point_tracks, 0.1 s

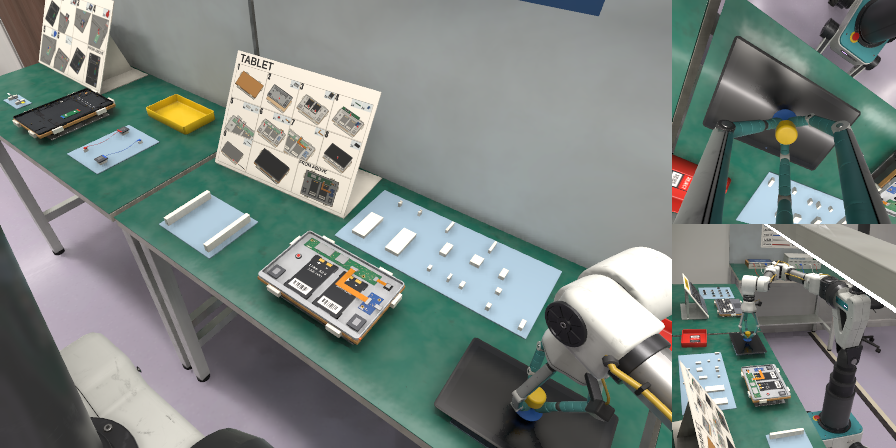R 300 273 690, -5 70 71, -79 -46 39, 7, tips 0 -8 197, 9 7 197, -8 7 198. Camera 1529, 0 -73 -68
0: (564.5, 364.5, 0.604)
1: (540.4, 407.3, 0.684)
2: (523.2, 396.3, 0.695)
3: (0.000, -0.008, 0.197)
4: (0.009, 0.007, 0.197)
5: (-0.008, 0.007, 0.198)

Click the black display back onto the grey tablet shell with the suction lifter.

0: (561.2, 370.2, 0.614)
1: (556.4, 423.0, 0.684)
2: (503.2, 388.6, 0.717)
3: (0.001, 0.023, 0.183)
4: (-0.042, -0.023, 0.161)
5: (0.043, -0.016, 0.164)
